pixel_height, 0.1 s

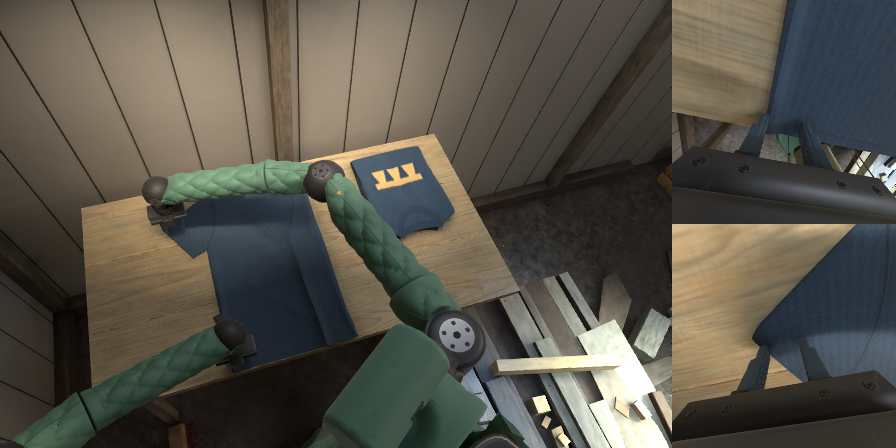R -459 1401 834, 0 100 0, 96 0 30, 42. L -203 1401 400, 1 100 0, 95 -1 31, 42. Base. Camera 1430, 5 85 53, 100 -5 0

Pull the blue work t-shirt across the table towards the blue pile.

R174227024500500500500 L238360024 B500500500
